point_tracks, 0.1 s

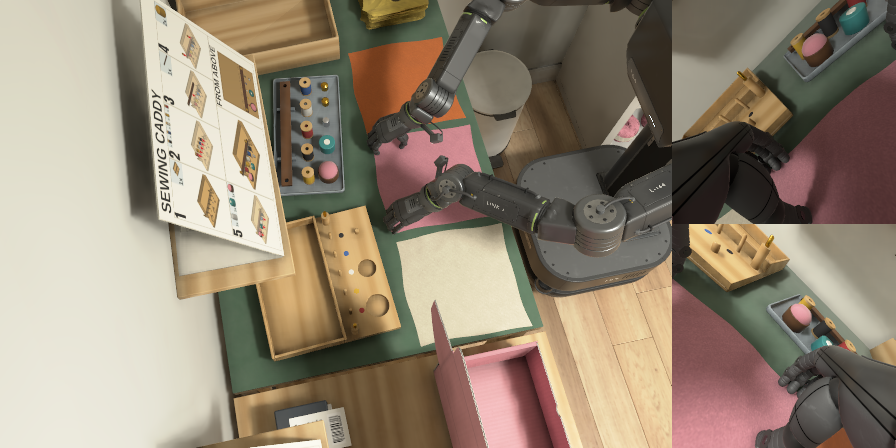R 131 -187 1615, 4 36 93, -98 19 -3, 49, tips 13 9 105, 18 70 105, 3 70 105, -10 70 102, -23 72 92. L 161 -16 1548, 4 36 93, 98 -19 3, 48, tips 12 -9 105, 18 -69 105, 4 -69 105, -10 -70 102, -23 -72 92. Base. Camera 1458, -4 -36 -93
0: (390.2, 122.6, 1.503)
1: (401.8, 144.4, 1.616)
2: (374.5, 149.6, 1.614)
3: (0.013, 0.009, 0.105)
4: (0.018, 0.070, 0.105)
5: (0.003, 0.070, 0.105)
6: (-0.010, 0.070, 0.102)
7: (-0.023, 0.072, 0.092)
10: (406.7, 195.7, 1.436)
11: (417.5, 213.4, 1.549)
12: (389.4, 218.7, 1.547)
13: (0.012, -0.009, 0.105)
14: (0.018, -0.069, 0.105)
15: (0.004, -0.069, 0.105)
16: (-0.010, -0.070, 0.102)
17: (-0.023, -0.072, 0.092)
base: (0.000, 0.000, 0.000)

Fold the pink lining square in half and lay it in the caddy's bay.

0: (389.7, 123.3, 1.507)
1: (398.0, 145.5, 1.620)
2: (378.3, 149.3, 1.618)
3: (0.014, 0.028, 0.102)
4: (0.018, 0.060, 0.104)
5: (0.003, 0.065, 0.104)
6: (-0.010, 0.064, 0.102)
7: (-0.023, 0.066, 0.092)
10: (406.4, 196.4, 1.440)
11: (414.2, 214.6, 1.553)
12: (392.7, 218.7, 1.551)
13: (0.013, -0.025, 0.103)
14: (0.018, -0.060, 0.104)
15: (0.004, -0.064, 0.104)
16: (-0.010, -0.063, 0.102)
17: (-0.023, -0.065, 0.092)
